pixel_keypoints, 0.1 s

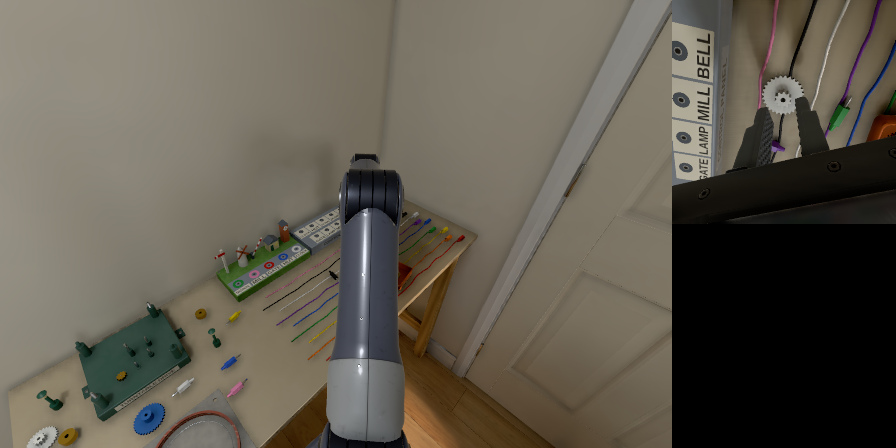R 76 24 934, 0 78 63, 96 18 -22, 24. Base. Camera 1428, 0 -78 -62

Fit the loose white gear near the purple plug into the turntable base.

R525463503 B500500500
